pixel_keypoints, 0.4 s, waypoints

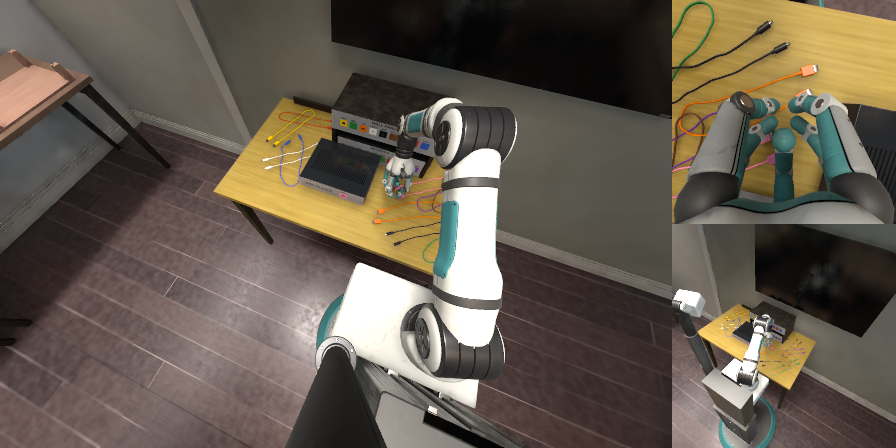R 236 -127 899, -4 80 60, -44 -56 70, 24, tips 0 -22 147, 21 -7 147, 10 13 147, 12 -17 93, -15 -5 147. Base. Camera 1637, 0 -42 -91

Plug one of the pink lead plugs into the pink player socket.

R586413518570454519567448512t500500500i500500500m500499500r500500500l499500500 B500500500
